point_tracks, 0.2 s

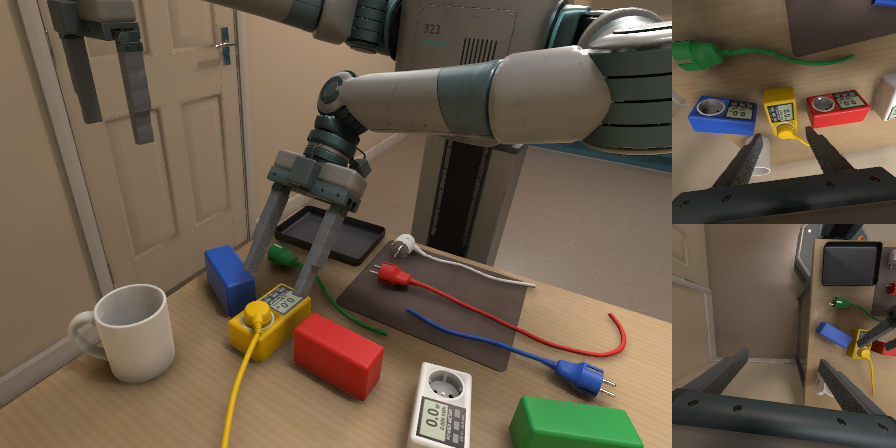R -320 -146 600, -5 87 49, 80 33 -50, 128. L -81 70 561, -38 92 -6, 82 31 -47, 78. Camera 434, 5 -87 -49
0: (95.9, 32.5, 0.541)
1: (89.6, 113.0, 0.637)
2: (144.5, 134.0, 0.563)
10: (309.9, 193.5, 0.569)
11: (304.2, 288.2, 0.538)
12: (249.4, 261.4, 0.585)

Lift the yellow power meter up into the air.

0: (96.1, 32.6, 0.541)
1: (89.6, 113.0, 0.637)
2: (144.5, 134.1, 0.563)
10: (304.6, 213.8, 0.571)
11: (298.7, 309.2, 0.541)
12: (244.6, 280.8, 0.587)
